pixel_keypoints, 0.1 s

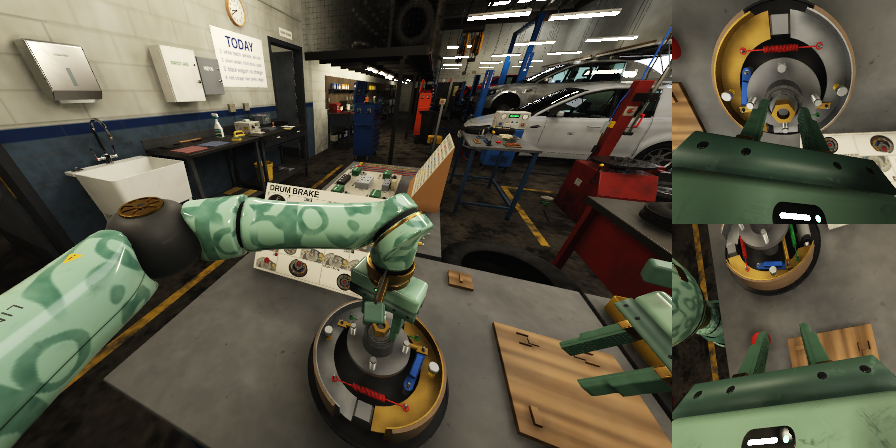R 341 195 309, -53 61 59, 36 -48 80, 44. L 81 183 407, 0 86 51, -80 -30 52, 42. Base. Head 0 31. Camera 1394, 0 -86 -51

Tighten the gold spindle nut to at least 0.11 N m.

R868669501758746500733677500 L551576499526645472561653529
